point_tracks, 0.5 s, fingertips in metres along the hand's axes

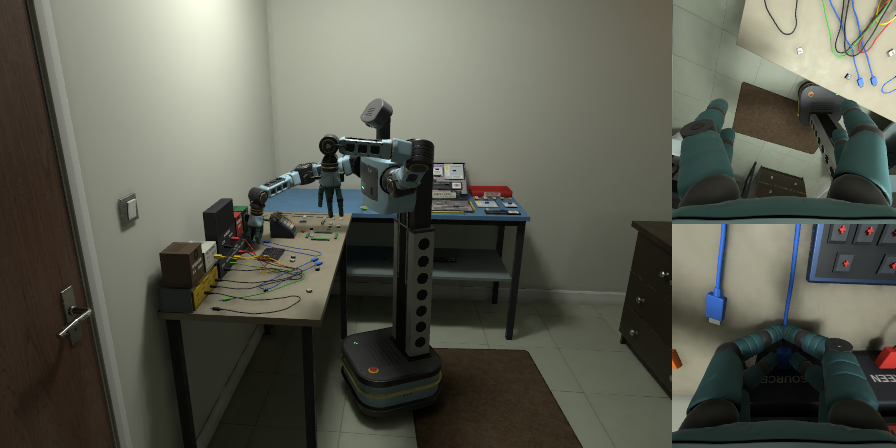R -378 79 2214, -13 93 33, -13 32 -94, 0, tips 19 -6 128, 19 4 127, -19 13 130, -19 -13 131. L -19 -54 1652, 1 95 31, -30 -29 91, 112, tips 19 66 131, 19 -66 131, -19 -66 131, -19 66 131. Base. Camera 1600, -1 -95 -31
0: (255.5, 215.7, 2.174)
1: (254.3, 239.2, 2.223)
2: (253.0, 240.7, 2.204)
3 thumb: (0.019, -0.006, 0.128)
4 index: (0.019, 0.004, 0.127)
5 middle: (-0.019, 0.013, 0.130)
6 ring: (-0.019, -0.013, 0.131)
10: (328.9, 173.3, 1.614)
11: (324.2, 202.5, 1.711)
12: (335.0, 212.5, 1.592)
13 thumb: (0.019, 0.066, 0.131)
14 index: (0.019, -0.066, 0.131)
15 middle: (-0.019, -0.066, 0.131)
16 ring: (-0.019, 0.066, 0.131)
base: (0.000, 0.000, 0.000)

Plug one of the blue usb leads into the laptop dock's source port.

0: (256.5, 215.9, 2.174)
1: (255.5, 239.2, 2.226)
2: (253.8, 241.2, 2.201)
3 thumb: (0.019, -0.016, 0.131)
4 index: (0.019, 0.016, 0.131)
5 middle: (-0.019, 0.016, 0.130)
6 ring: (-0.019, -0.016, 0.131)
10: (327.1, 173.8, 1.615)
11: (322.6, 202.8, 1.712)
12: (333.3, 212.9, 1.592)
base: (0.001, 0.000, 0.000)
